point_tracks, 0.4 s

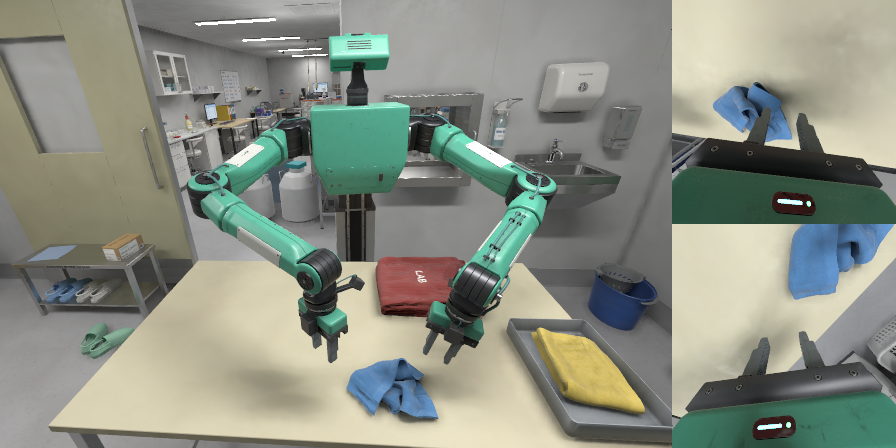R -26 280 685, 4 91 42, 66 29 -69, 44. L 239 305 721, -24 86 44, 91 36 -20, 39. Base. Camera 679, -4 -91 -42
0: (320.4, 305.5, 0.635)
1: (314.9, 340.0, 0.707)
2: (332.9, 356.4, 0.663)
10: (457.5, 314.8, 0.669)
11: (448.5, 357.6, 0.715)
12: (424.0, 346.6, 0.727)
base: (0.000, 0.000, 0.000)

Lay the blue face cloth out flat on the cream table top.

10: (467.7, 319.3, 0.681)
11: (448.5, 359.4, 0.729)
12: (426.6, 348.2, 0.728)
